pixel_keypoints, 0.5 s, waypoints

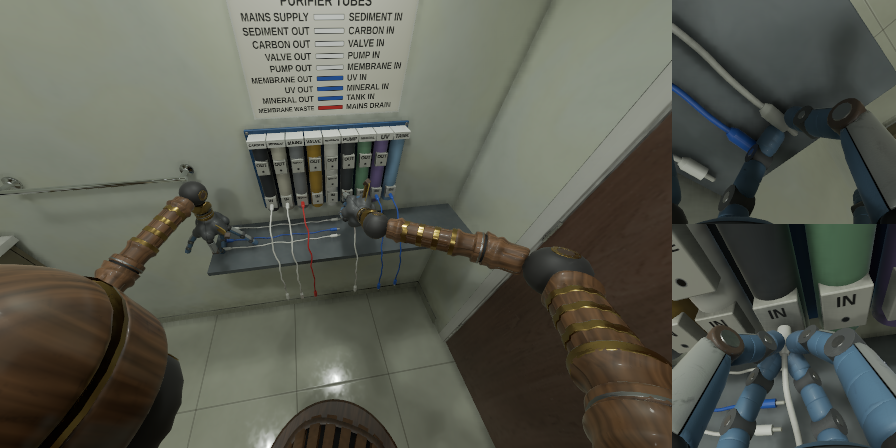R 55 -91 943, -24 -34 91, 56 72 41, 7, tips 0 -13 178, 14 3 179, -1 14 179, -13 1 178. L -476 101 943, 0 72 70, 17 69 -71, 8, tips 0 14 177, 135 0 167, 0 -13 177, -134 0 167. Base. Head 15 44. Camera 1586, 0 -72 -70

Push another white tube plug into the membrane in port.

R521478499511465502513469497t500519488i471498480m501469479r528500480 L374497479384531486386526476t500483490i486500509m500526482r517500509 B500500500 E499500
